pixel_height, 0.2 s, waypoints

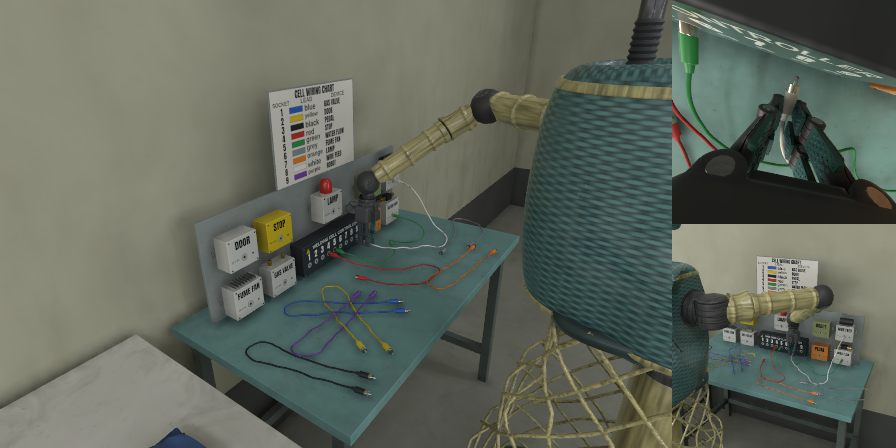R 91 713 1482, -3 100 2, 61 1 80, 13. Base. Camera 775, -1 40 92, 100 3 0

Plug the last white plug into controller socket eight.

R363239063500500500487 B500500500
